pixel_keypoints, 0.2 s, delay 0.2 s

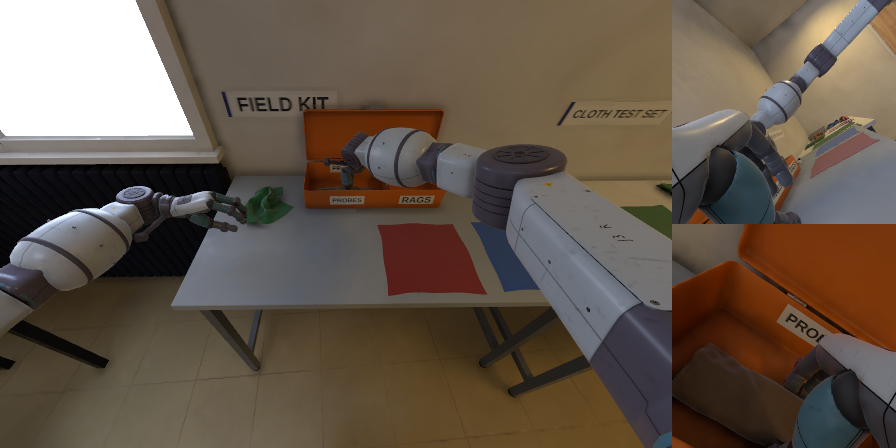R 46 -128 976, 0 77 63, 0 -63 78, 47, tips 21 24 153, 30 91 155, 6 92 155. L -301 -4 728, 69 44 57, -71 56 42, 30, tips 21 -33 153, 30 -83 154, 6 -83 154. Base. Head 0 45. Camera 1448, 0 -71 -71

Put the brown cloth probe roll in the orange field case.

R511410500511459495510444505t500498500i499505500m500503500 L359468500395505502405489497t500500500i500501500m500500500 B500500500
